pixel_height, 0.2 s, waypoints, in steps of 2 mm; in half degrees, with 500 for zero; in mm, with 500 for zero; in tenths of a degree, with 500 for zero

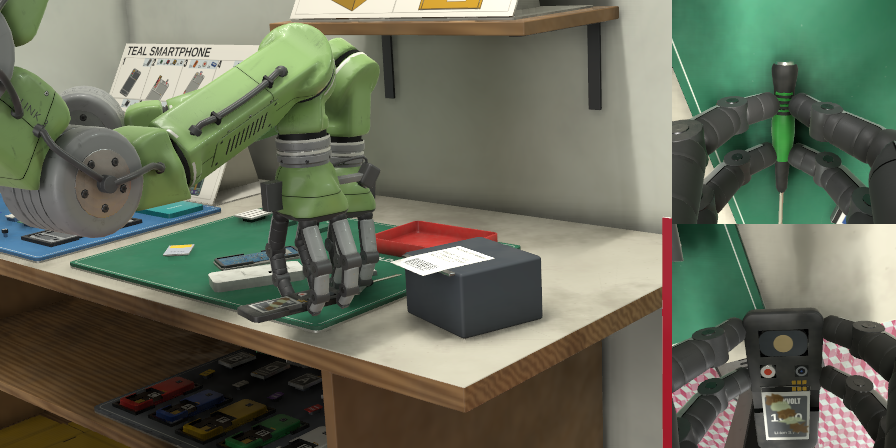R -50 372 1197, 0 100 0, 51 0 -86, 44, tips 18 -30 146, 18 30 146, -18 30 146, -18 -29 146. L -26 401 1320, -8 100 -5, -52 0 86, 5, tips 18 10 146, 18 -11 146, -18 -11 146, -18 10 145. Base. Camera 1245, -2 24 97, 100 7 0

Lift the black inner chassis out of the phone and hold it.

R314292436500500500486t500513496i500480494m500479494r500520494 L337283422500500500495t500501500i500501500m500501500r500499500 B500500500
